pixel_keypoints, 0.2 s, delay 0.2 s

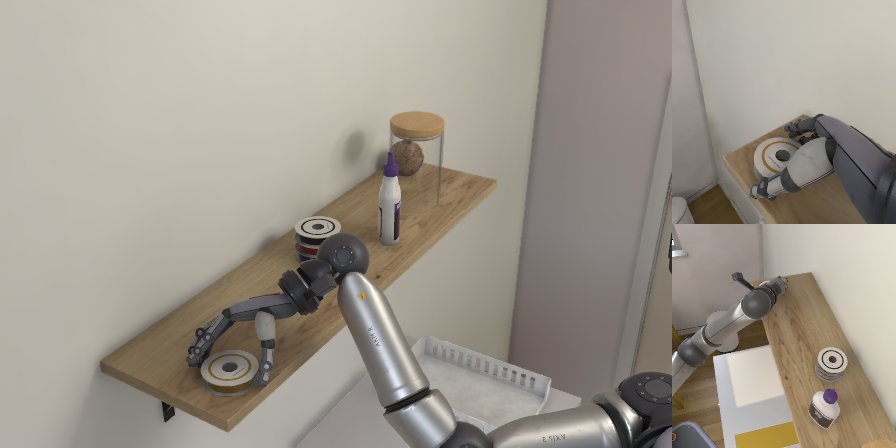R -133 183 1032, -27 93 -24, -96 -25 14, 81, tips 13 -4 104, 18 90 104, 3 91 105, -12 83 104. Camera 663, -1 -88 -47

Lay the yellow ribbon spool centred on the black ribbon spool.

R423580500425727501365700499t502513500i500500501m500500500r501489501
